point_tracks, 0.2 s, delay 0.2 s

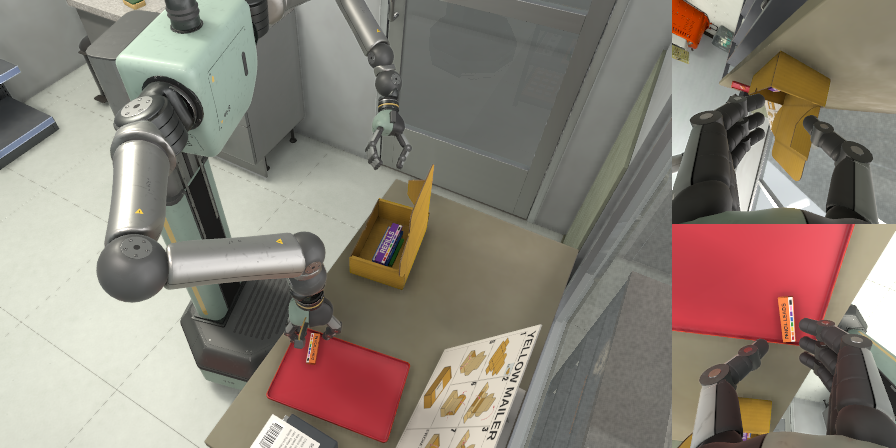R -48 245 1123, 3 64 77, -99 -10 12, 35, tips 0 -27 145, 23 26 147, 0 26 147, -23 26 147. L 147 -171 1395, -2 99 -15, 99 4 16, 45, tips 0 32 145, 23 -30 146, 0 -30 146, -23 -30 147. Base. Camera 1934, -3 -64 -77
0: (309.6, 304.8, 1.031)
1: (325.6, 333.6, 1.120)
2: (301.4, 330.5, 1.127)
3: (0.000, -0.027, 0.145)
4: (0.023, 0.026, 0.147)
5: (0.000, 0.026, 0.147)
6: (-0.023, 0.026, 0.147)
10: (387.5, 120.4, 1.413)
11: (398.7, 162.3, 1.400)
12: (376.3, 160.9, 1.390)
13: (0.000, 0.032, 0.145)
14: (0.023, -0.030, 0.146)
15: (0.000, -0.030, 0.146)
16: (-0.023, -0.030, 0.147)
base: (0.000, 0.000, 0.000)

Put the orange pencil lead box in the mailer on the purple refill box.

0: (306.3, 307.7, 1.030)
1: (322.5, 336.5, 1.119)
2: (298.2, 333.7, 1.125)
3: (0.000, -0.028, 0.145)
4: (0.023, 0.025, 0.147)
5: (0.000, 0.025, 0.147)
6: (-0.023, 0.025, 0.147)
10: (387.7, 120.5, 1.413)
11: (398.8, 162.3, 1.400)
12: (376.5, 161.0, 1.390)
13: (0.000, 0.031, 0.145)
16: (-0.023, -0.031, 0.147)
